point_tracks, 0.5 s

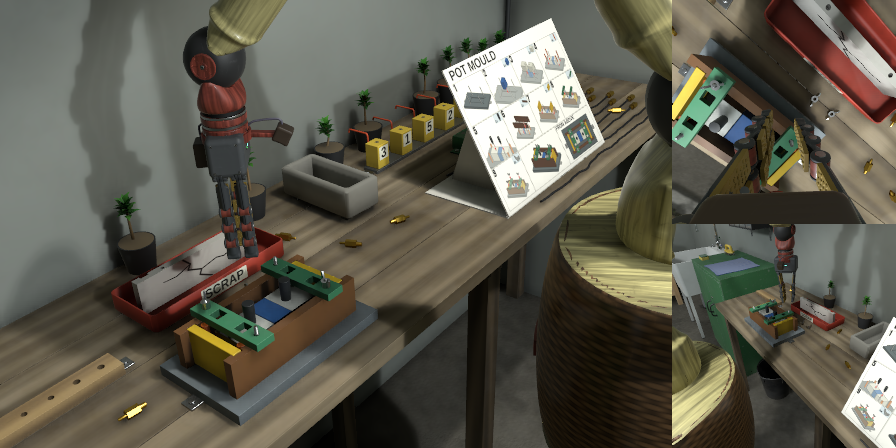R -140 23 1111, 7 87 48, -3 -48 88, 26. Camera 693, -7 -87 -49
0: (230.4, 165.3, 1.053)
1: (240.4, 245.9, 1.090)
2: (242.8, 230.4, 1.131)

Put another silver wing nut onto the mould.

0: (234.3, 178.1, 1.131)
1: (234.0, 251.6, 1.175)
2: (255.0, 239.1, 1.205)
